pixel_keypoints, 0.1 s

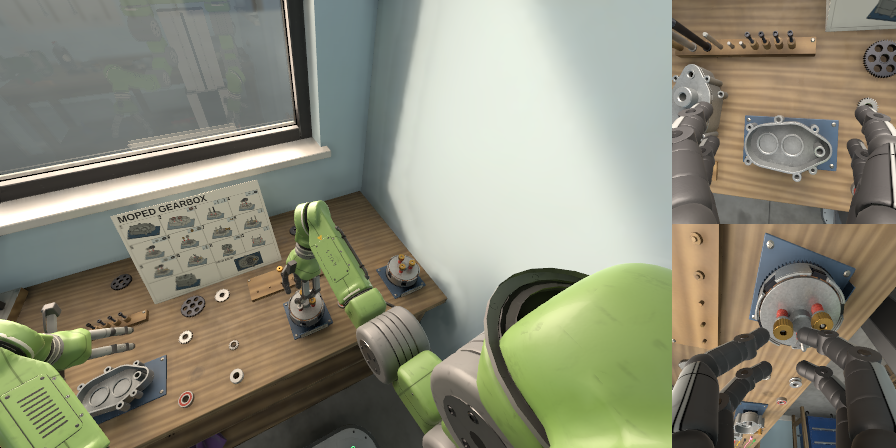R -108 195 736, -22 82 53, 69 51 -51, 24, tips 19 -20 147, 18 20 147, -18 20 146, -18 -20 147. L -554 285 577, -30 41 86, 89 -20 40, 126, tips 18 74 147, 18 -74 147, -18 -74 147, -18 74 147. Base. Camera 779, 0 -70 -72

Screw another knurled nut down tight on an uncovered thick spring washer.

R465551505455599489472605505t500500500i500500500m500500500r500500500 L219690500293670500210709500 B500500500
